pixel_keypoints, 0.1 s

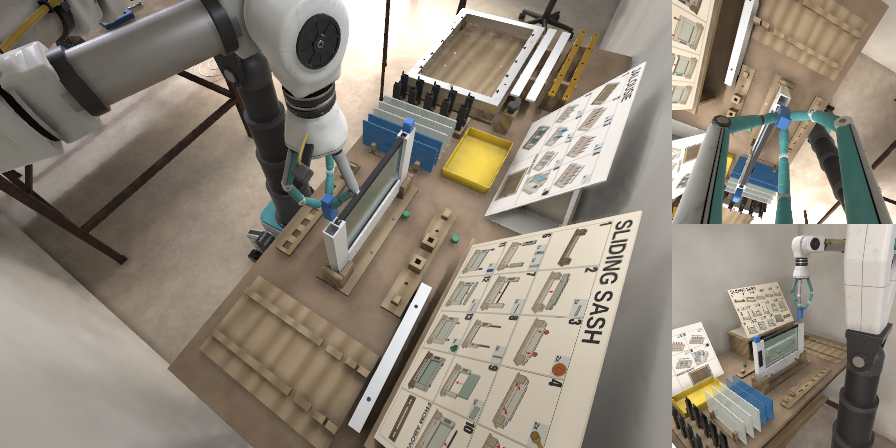R -15 -43 558, 7 50 86, -78 -51 36, 19, tips 0 -15 198, 15 9 199, -14 8 199. Base. Camera 1590, -7 -50 -86

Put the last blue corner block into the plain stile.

R483413524495483525485474513t500509497i487493495m513495496 B500500500
